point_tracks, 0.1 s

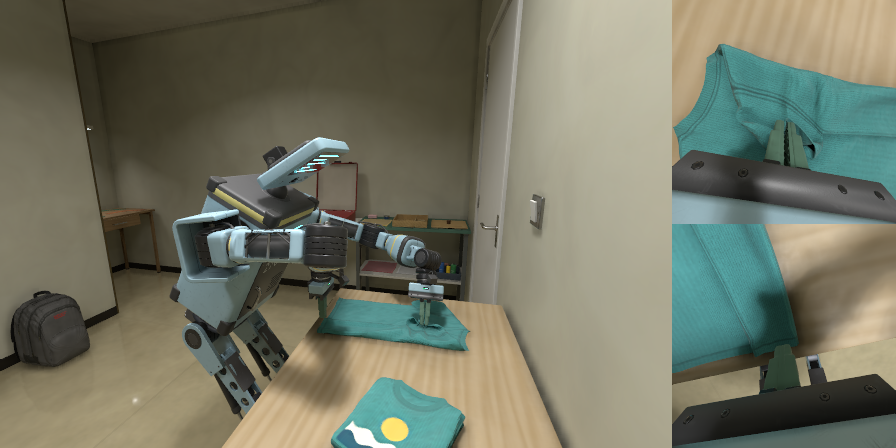R -44 298 1049, 2 98 20, -31 20 -93, 0. L 292 323 1044, -13 96 -25, -95 -5 30, 3. Base. Camera 1346, -2 -98 -20
0: (320.7, 278.5, 1.025)
1: (322.9, 311.2, 1.058)
2: (320.8, 314.0, 1.039)
10: (425.3, 284.0, 1.074)
11: (419.6, 320.1, 1.048)
12: (426.9, 321.0, 1.041)
base: (0.000, 0.000, 0.000)

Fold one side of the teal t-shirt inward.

10: (424.6, 286.9, 1.073)
11: (419.5, 323.1, 1.039)
12: (425.8, 324.0, 1.033)
